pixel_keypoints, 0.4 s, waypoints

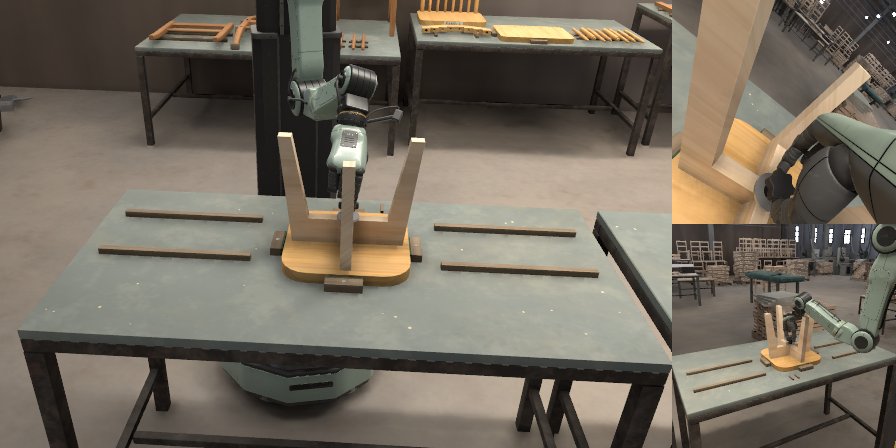R 29 -47 1381, -10 87 49, -13 48 -87, 19, tips 12 29 148, 24 80 150, 8 54 76, -14 52 67. Base. Camera 753, 2 -87 -49

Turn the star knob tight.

R514391500514463495510470506t517532490i502470489m500500500r500501500 B500500500
